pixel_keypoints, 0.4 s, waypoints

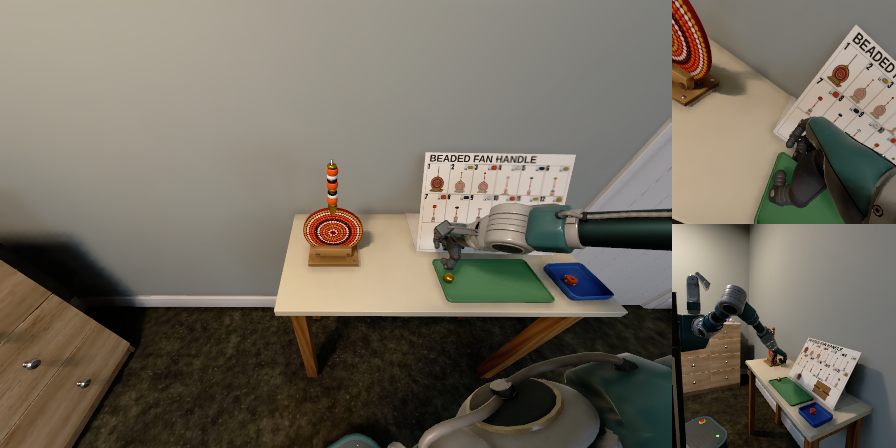R 270 84 596, -7 75 66, 1 -66 75, 22, tips 17 21 106, 17 73 108, 6 44 74, -10 40 66, -22 39 59. Base. Head -25 42. Camera 555, 0 -74 -67

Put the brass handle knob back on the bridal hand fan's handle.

R629532566615586560610566556t500500500i500499500m500500500r500499500l500500500 B500500500 E501500
